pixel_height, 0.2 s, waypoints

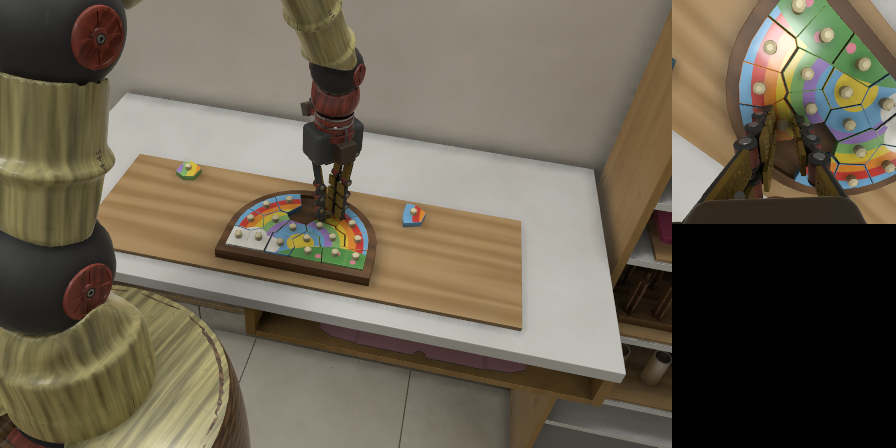R 27 739 869, 0 100 -1, -83 0 -55, 19. Base. Camera 792, 4 67 75, 100 -5 0

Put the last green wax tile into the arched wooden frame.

R327198073500499500509 B500500500
